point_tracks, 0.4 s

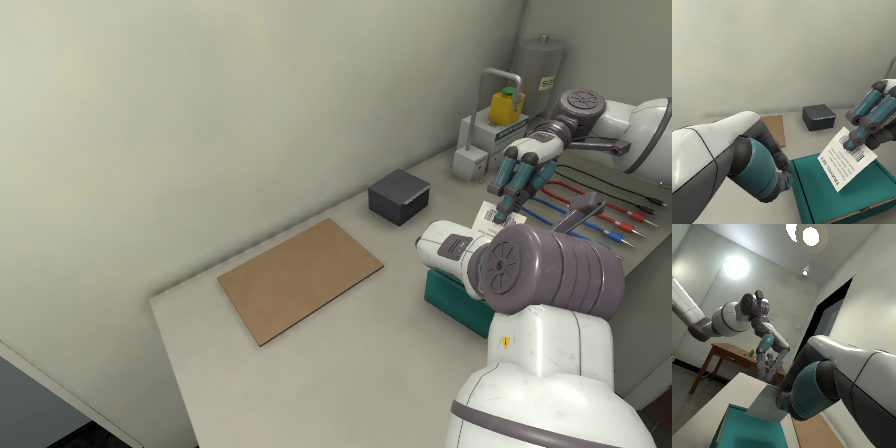R 291 -18 620, -41 90 16, -72 -20 -67, 0, tips 21 50 152, 25 65 155, 9 56 78. L 198 71 560, 39 41 83, 73 41 -55, 0, tips 20 -46 152, 27 -62 155, 9 -55 86. Base. Camera 1471, -8 -74 -67
0: (535.6, 148.6, 0.600)
1: (503.7, 213.8, 0.627)
2: (499.1, 211.3, 0.613)
3: (0.021, 0.050, 0.152)
4: (0.025, 0.065, 0.155)
5: (0.009, 0.056, 0.078)
10: (451.3, 240.2, 0.461)
11: (466.3, 271.0, 0.555)
12: (454.6, 264.9, 0.566)
13: (0.020, -0.046, 0.152)
14: (0.027, -0.062, 0.155)
15: (0.009, -0.055, 0.086)
base: (0.000, 0.000, 0.000)

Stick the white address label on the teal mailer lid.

0: (530.5, 164.5, 0.627)
1: (500.0, 226.4, 0.654)
2: (495.5, 224.2, 0.640)
3: (0.024, 0.061, 0.149)
4: (0.027, 0.051, 0.150)
10: (463.6, 231.6, 0.499)
11: (476.0, 261.9, 0.592)
12: (464.9, 256.3, 0.603)
13: (0.020, -0.049, 0.151)
14: (0.027, -0.065, 0.154)
15: (0.009, -0.054, 0.086)
